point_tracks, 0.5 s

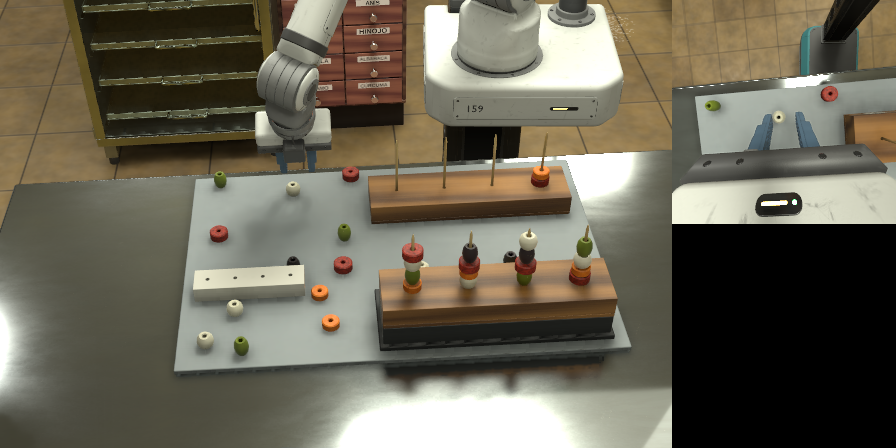R -61 -95 1578, 3 46 89, 100 -5 0, 33. Camera 1930, -4 -76 -65
0: (291.6, 121.3, 1.471)
1: (279.9, 163.6, 1.578)
2: (313.1, 161.9, 1.578)

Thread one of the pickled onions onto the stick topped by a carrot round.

0: (286.3, 130.2, 1.482)
1: (274.6, 171.7, 1.589)
2: (307.6, 170.1, 1.589)
